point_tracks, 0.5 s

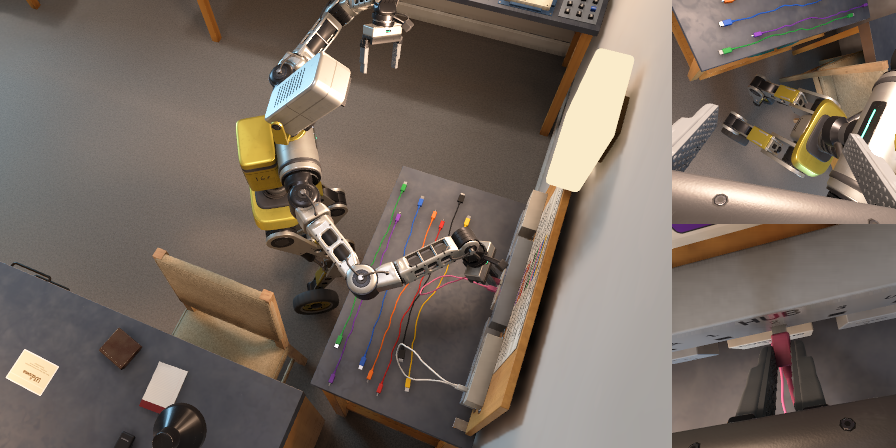R 451 157 1660, 52 53 67, -39 85 -37, 14. L 129 -470 1717, -5 86 51, -80 27 -53, 110. Base. Camera 1823, -8 -43 -90
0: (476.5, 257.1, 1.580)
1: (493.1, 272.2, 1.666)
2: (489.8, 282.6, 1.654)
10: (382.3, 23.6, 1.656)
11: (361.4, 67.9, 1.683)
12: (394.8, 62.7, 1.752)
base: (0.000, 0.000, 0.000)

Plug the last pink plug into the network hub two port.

0: (483.5, 259.4, 1.576)
1: (499.1, 276.6, 1.660)
2: (497.1, 282.9, 1.653)
10: (382.5, 23.7, 1.656)
11: (361.7, 68.0, 1.683)
12: (395.0, 62.8, 1.752)
